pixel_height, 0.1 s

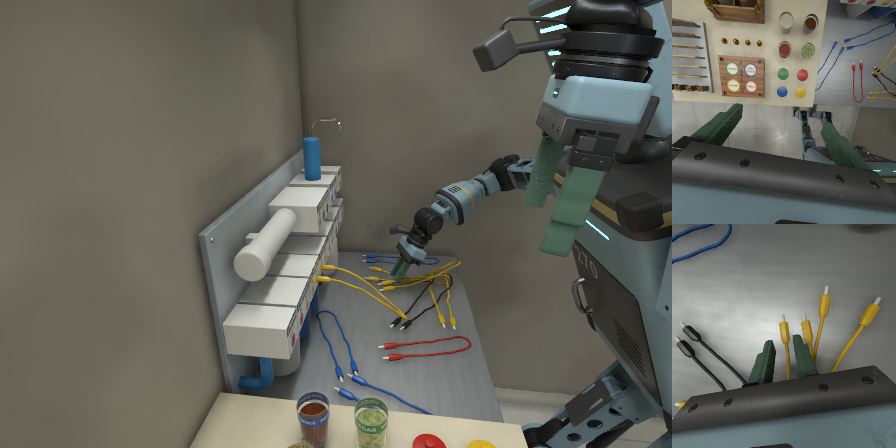R 181 634 1087, -48 87 -10, -20 0 98, 26. L 194 132 332, -13 99 4, 32 0 95, 110. Base. Camera 693, -1 38 93, 100 3 0

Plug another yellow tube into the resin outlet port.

R391281034501505496500 L543213561 B500500500
